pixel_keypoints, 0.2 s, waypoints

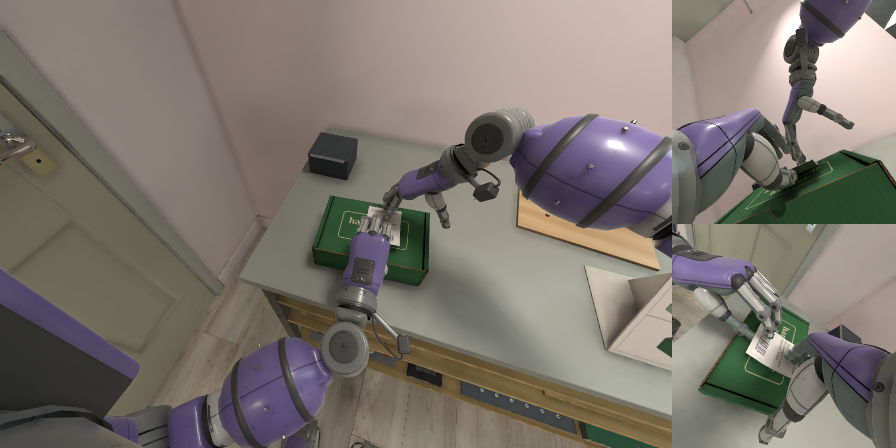R 169 -12 541, 20 63 75, -90 -19 40, 96, tips 15 -12 123, 21 106 124, 4 107 125, -13 106 121. L 92 26 509, 29 -33 90, -5 93 36, 25, tips 15 -26 125, 21 -66 126, 4 -66 125, -13 -67 121. Base. Head 18 53. Camera 1335, 0 -60 -80

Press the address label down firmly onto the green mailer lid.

R568424511596496508543481509t500500500i500499500m500499500 L535560499543531497546504502t500498500m500500500r500501500 B500500500 E497500
